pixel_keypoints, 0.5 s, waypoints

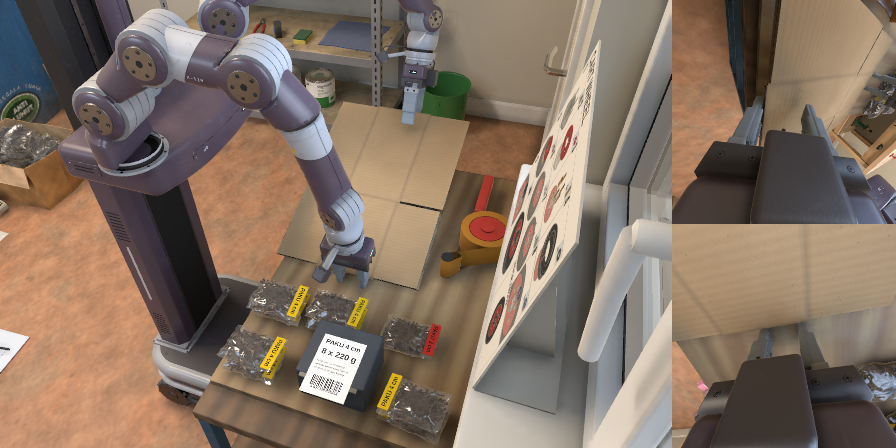R 33 109 1140, 11 61 78, 93 22 -30, 39. L 180 -255 1335, -9 94 34, -36 29 -89, 55. Base. Camera 896, -6 -72 -69

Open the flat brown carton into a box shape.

R512522509503573504530584504 L579282511568362510577352518 B500500500
